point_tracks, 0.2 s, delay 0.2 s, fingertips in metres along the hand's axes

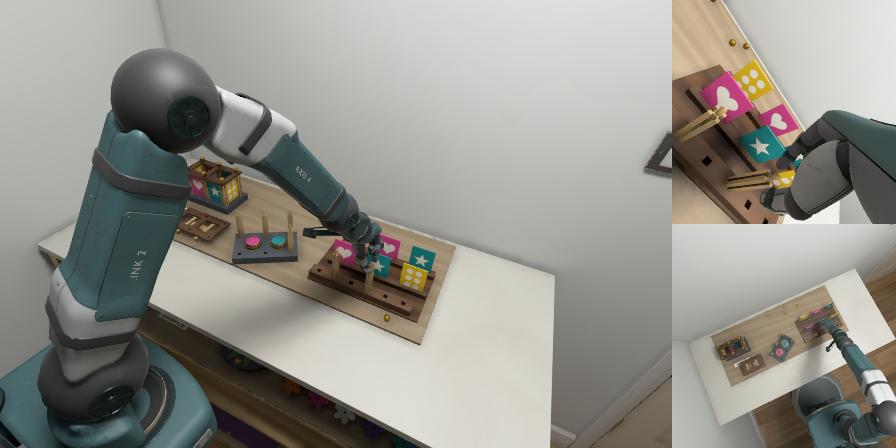R 82 89 857, 20 84 51, 45 -54 72, 14, tips 15 26 124, 15 68 126, 7 43 74. Base. Camera 724, 4 -79 -62
0: (362.1, 217.6, 0.796)
1: (367.4, 265.8, 0.844)
2: (373.0, 256.8, 0.869)
3 thumb: (0.015, 0.026, 0.124)
4 index: (0.015, 0.068, 0.126)
5 middle: (0.007, 0.043, 0.074)
base: (0.000, 0.000, 0.000)

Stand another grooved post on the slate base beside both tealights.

0: (361.5, 226.6, 0.812)
1: (366.7, 273.4, 0.861)
2: (372.2, 264.3, 0.885)
3 thumb: (0.016, 0.026, 0.124)
4 index: (0.015, 0.067, 0.126)
